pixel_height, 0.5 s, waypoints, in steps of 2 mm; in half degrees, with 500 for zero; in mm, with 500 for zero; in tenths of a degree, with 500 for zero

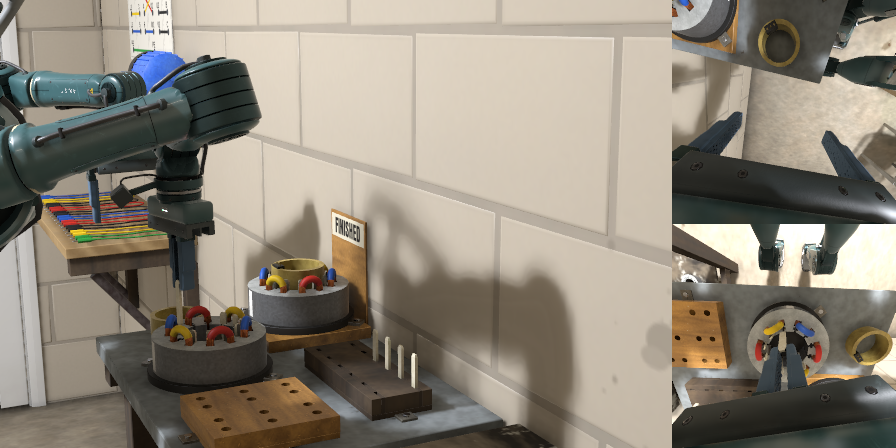R -228 368 1414, 0 100 0, -63 0 78, 9. L -357 320 1705, 1 100 1, -92 2 -40, 110. Base. Camera 1367, 0 20 98, 100 2 0

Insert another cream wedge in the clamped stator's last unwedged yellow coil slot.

R184309477500500500491 L131211523 B500500500
